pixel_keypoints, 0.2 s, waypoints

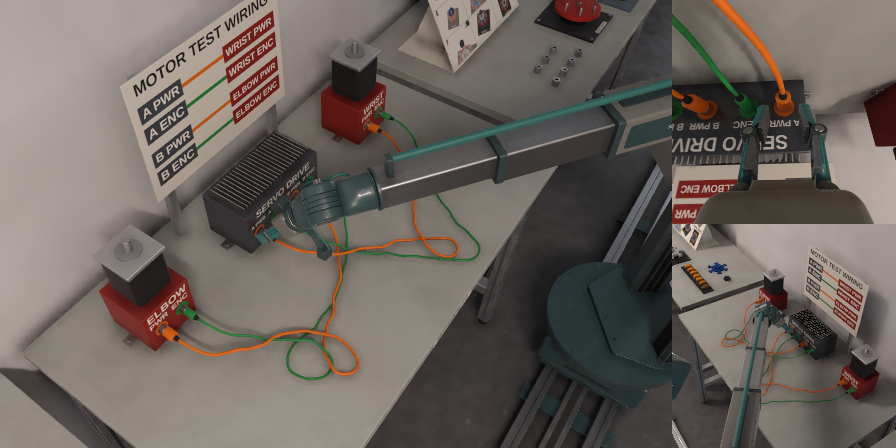R -139 12 1376, -51 22 84, -58 63 -52, 38. Base. Camera 1152, 0 -63 -77

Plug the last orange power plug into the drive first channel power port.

R475475456460477464435515454 B500500500
